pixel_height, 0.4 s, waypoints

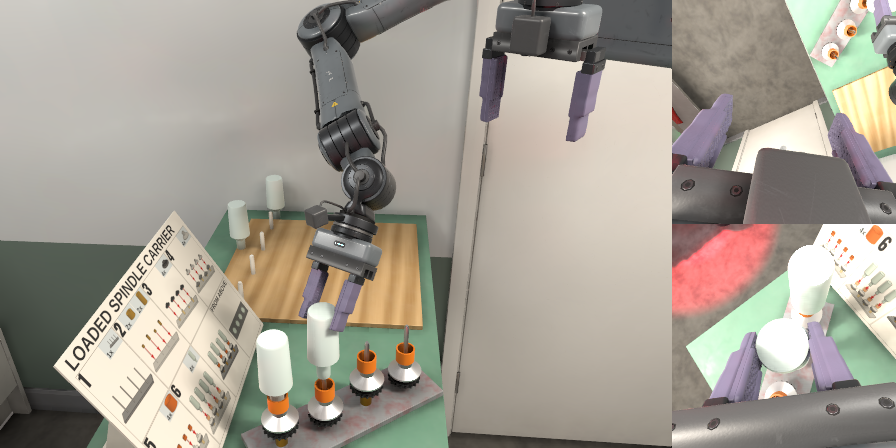R -27 509 657, -34 79 -51, -83 0 55, 45. L 221 200 619, 0 100 0, -73 0 69, 94. Base. Camera 738, -1 47 88, 100 1 0

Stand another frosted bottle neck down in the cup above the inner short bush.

R322321219500500500489 L531117538 B500500500
